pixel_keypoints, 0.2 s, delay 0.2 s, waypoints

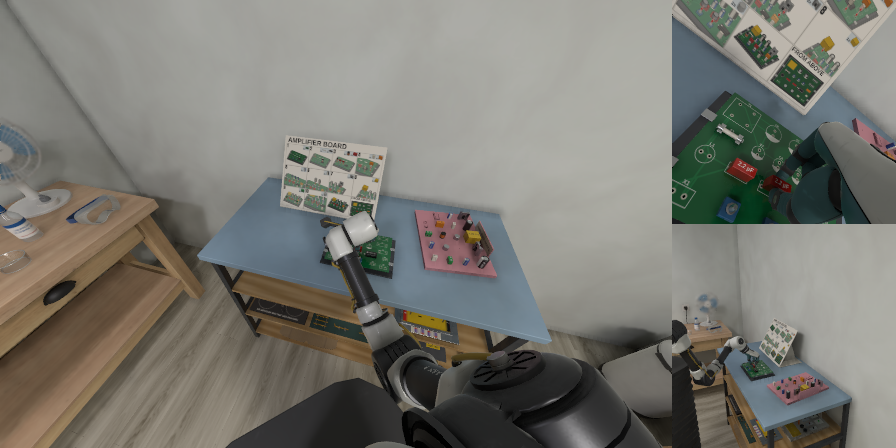R 78 79 776, -1 72 69, 29 -66 69, 0, tips 15 35 124, 16 56 125, 6 45 63, -10 42 56, -22 42 51. Base. Head -26 41. Camera 636, 1 -73 -68

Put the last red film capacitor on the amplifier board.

R524498508521537512521533502t501512496i502488495m500500500r500499501l501499501 B500501500 E501500
